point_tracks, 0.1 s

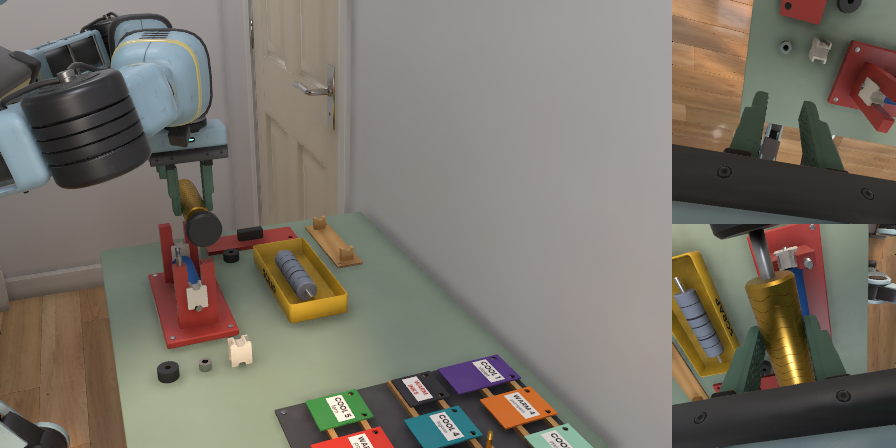R -216 -30 1009, 1 92 40, -93 15 -33, 35. L -315 -101 1224, 0 91 41, 36 38 -85, 29. Base. Camera 1381, 0 -91 -41
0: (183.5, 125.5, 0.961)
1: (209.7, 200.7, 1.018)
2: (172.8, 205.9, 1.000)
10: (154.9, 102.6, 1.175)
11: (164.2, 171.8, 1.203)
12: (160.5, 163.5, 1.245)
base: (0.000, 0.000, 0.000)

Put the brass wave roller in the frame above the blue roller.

0: (174.2, 130.4, 0.974)
1: (196.5, 204.8, 1.030)
2: (167.3, 208.8, 1.015)
10: (154.8, 102.1, 1.175)
11: (164.1, 171.3, 1.203)
12: (160.4, 163.0, 1.245)
